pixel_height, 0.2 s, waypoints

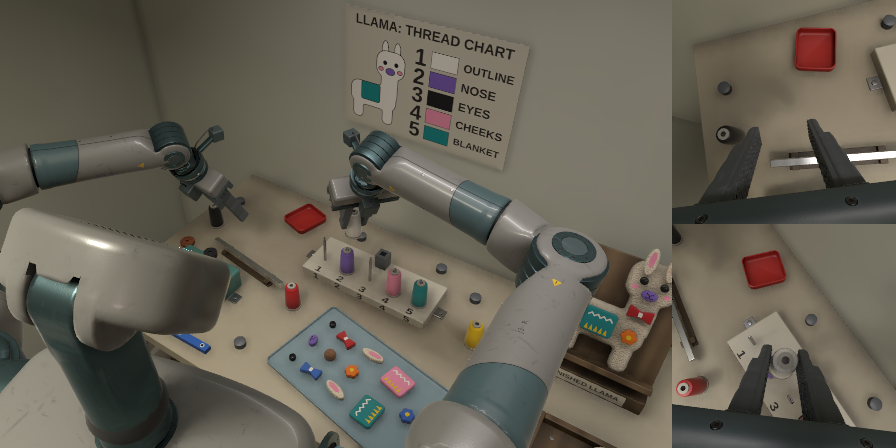R 28 768 898, -13 89 43, 97 1 26, 30. L -242 814 995, 29 89 36, 78 0 -63, 57. Base. Camera 921, -1 65 76, 100 1 0

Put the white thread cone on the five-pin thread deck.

R327215148505481501490 L206201103503484498500 B500500500
